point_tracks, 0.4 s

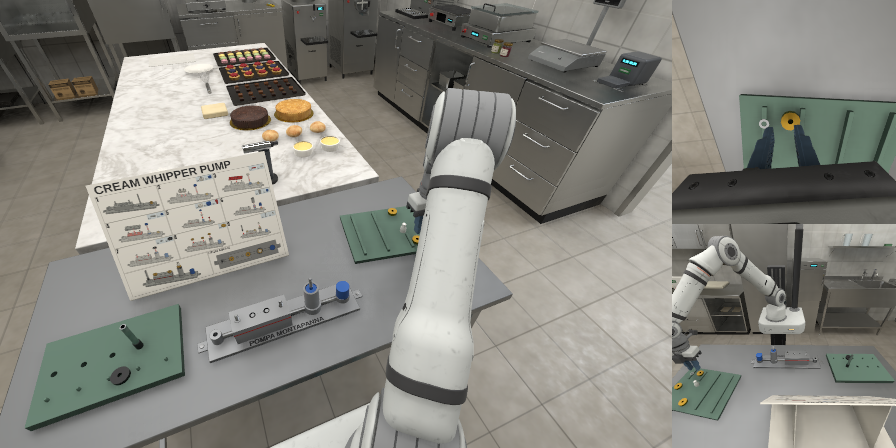R 251 10 934, -1 73 68, -94 23 -26, 25. Base. Camera 715, 0 -73 -68
0: (430.6, 193.4, 0.852)
1: (428.7, 224.5, 0.940)
2: (415.1, 228.2, 0.928)
base: (0.000, 0.000, 0.000)

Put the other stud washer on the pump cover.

0: (439.0, 195.2, 0.871)
1: (436.6, 225.5, 0.959)
2: (423.4, 229.2, 0.947)
